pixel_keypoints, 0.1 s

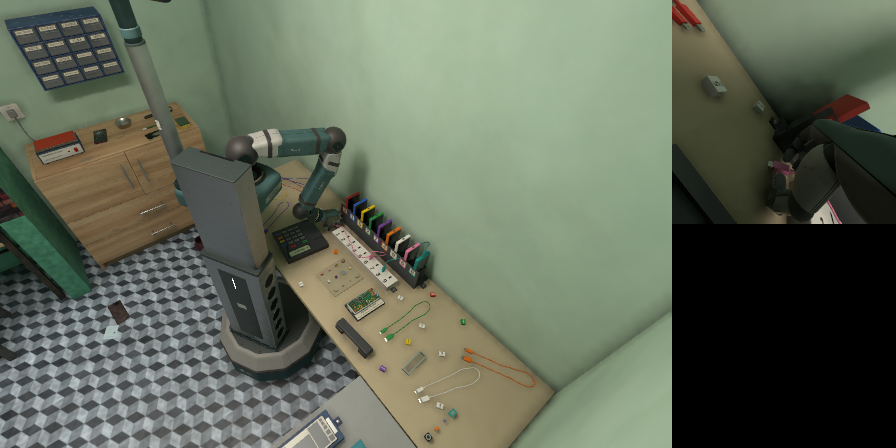R 1 12 1697, 34 68 65, 79 -58 20, 10, tips 17 29 106, 18 65 108, 6 43 74. Base. Camera 1249, 1 -69 -73

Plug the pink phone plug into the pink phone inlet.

R490476500498504501501501499t500505500i500495500m500500500 B500500500
